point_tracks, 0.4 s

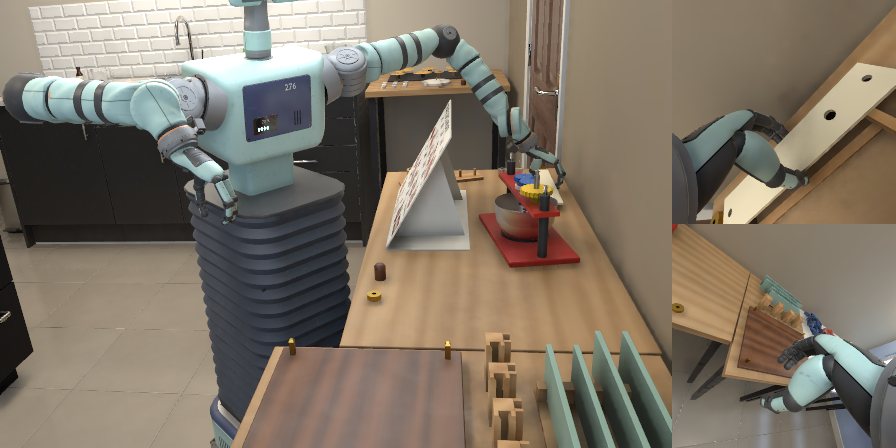R -198 -16 1048, 7 93 37, 76 19 -62, 46, tips 12 10 105, 20 68 106, 5 69 105. L 581 -110 1765, 8 93 36, -98 1 19, 50, tips 13 -8 105, 20 -70 105, 6 -70 105. Base. Camera 605, -7 -93 -36
0: (204.1, 142.1, 1.004)
1: (202.3, 209.6, 1.069)
2: (228.0, 216.6, 1.028)
3: (0.012, 0.010, 0.105)
4: (0.020, 0.068, 0.106)
5: (0.005, 0.069, 0.105)
10: (546.3, 141.3, 1.721)
11: (531.2, 183.7, 1.771)
12: (557.6, 183.2, 1.758)
13: (0.013, -0.008, 0.105)
14: (0.020, -0.070, 0.105)
15: (0.006, -0.070, 0.105)
base: (0.000, 0.000, 0.000)

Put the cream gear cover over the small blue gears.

0: (204.0, 142.1, 1.004)
1: (202.1, 209.5, 1.069)
2: (228.0, 216.6, 1.027)
4: (0.020, 0.069, 0.106)
5: (0.005, 0.068, 0.105)
10: (546.7, 137.9, 1.717)
11: (534.4, 180.4, 1.766)
12: (555.2, 180.0, 1.756)
13: (0.013, -0.016, 0.105)
14: (0.020, -0.067, 0.105)
15: (0.006, -0.065, 0.105)
